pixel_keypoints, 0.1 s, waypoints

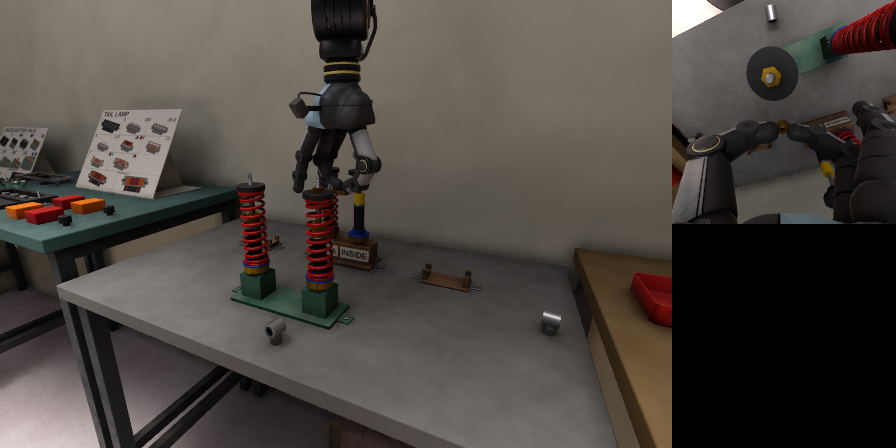R 12 -62 615, 1 95 30, -64 -22 74, 9, tips 0 -19 159, 30 97 175, 0 14 161, -30 97 175. Camera 343, 0 -95 -30

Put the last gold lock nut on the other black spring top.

R446301505452409510446407498t500511493i500497501m500482490r500498501
